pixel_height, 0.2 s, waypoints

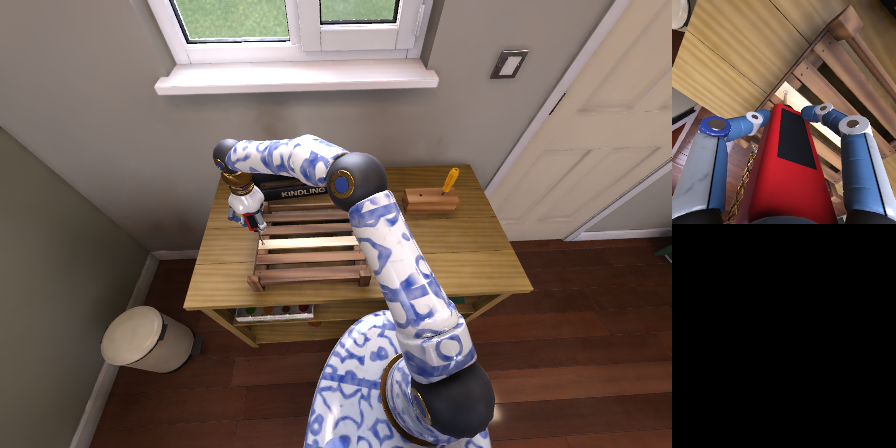R -247 636 457, -5 100 0, 97 5 24, 40, tips 0 -25 145, 27 15 146, -24 14 145. Base. Camera 810, 0 82 58, 100 0 0

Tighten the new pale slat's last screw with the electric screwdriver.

R254223163500500500486t500531482i461479474m537479474 B500500500
